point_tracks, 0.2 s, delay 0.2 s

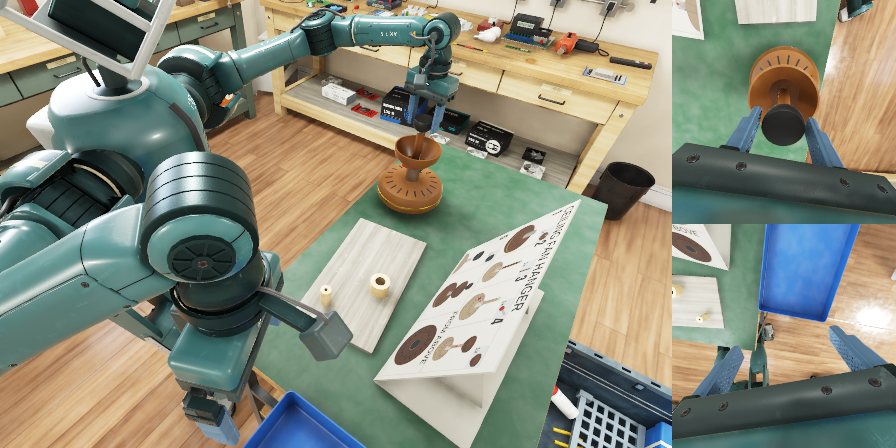R -84 143 370, -2 70 71, -20 69 -69, 110. L 213 -247 911, -2 71 70, -72 -50 48, 56. Base. Camera 717, 2 -70 -71
0: (228.0, 299.5, 0.285)
1: (271.1, 311.1, 0.415)
2: (222.8, 438.7, 0.325)
10: (432.2, 73.1, 0.827)
11: (409.4, 116.4, 0.929)
12: (435.4, 127.7, 0.892)
base: (0.000, 0.000, 0.000)

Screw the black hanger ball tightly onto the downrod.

0: (228.3, 299.6, 0.285)
1: (271.3, 311.1, 0.416)
2: (223.1, 438.5, 0.325)
10: (432.3, 72.7, 0.826)
11: (407.1, 122.5, 0.906)
12: (437.1, 121.0, 0.915)
